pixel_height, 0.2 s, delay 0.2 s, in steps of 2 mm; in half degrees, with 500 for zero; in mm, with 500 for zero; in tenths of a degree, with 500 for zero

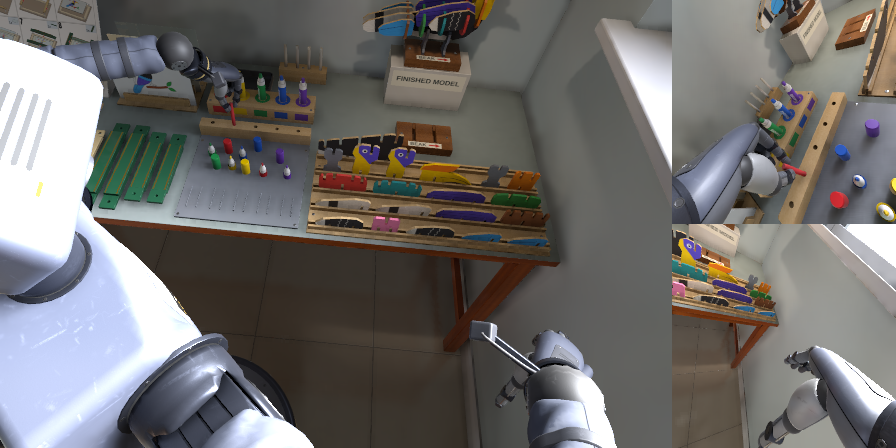R 324 655 184, 0 100 0, 69 0 72, 96, tips 15 -12 123, 21 106 124, 4 106 125, -13 107 122, -28 104 102. L -212 761 854, 0 100 0, -63 0 -78, 0, tips 15 -36 125, 16 -58 126, 7 -44 74, -10 -40 66, -21 -39 59. Base. Camera 1649, 5 83 55, 100 -6 0

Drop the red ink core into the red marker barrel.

R522370497 L228095457t501495498i501505498m500500497r500499498l500500497 B500500500
